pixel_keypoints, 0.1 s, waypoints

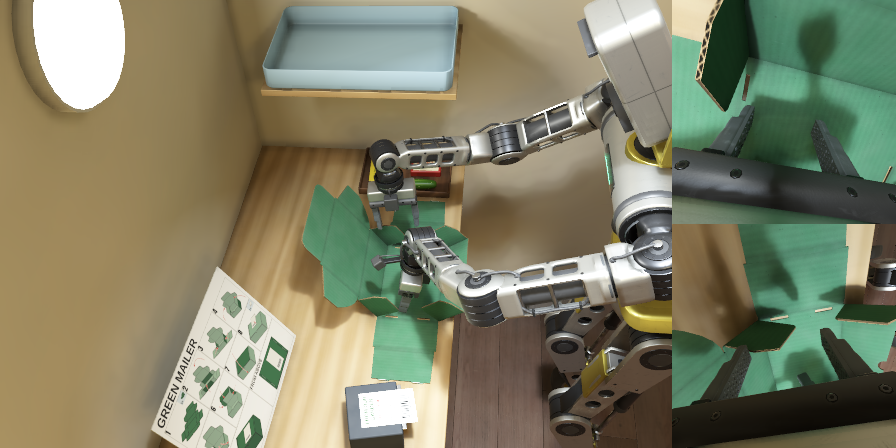R 153 -5 1763, 20 72 66, 97 -8 -21, 80. L 164 169 1702, -10 63 77, 15 -76 64, 66. Base. Camera 1421, -11 -66 -74

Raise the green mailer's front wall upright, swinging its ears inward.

R554447507546504506581497505 L582542475573576469572600483 B500500500
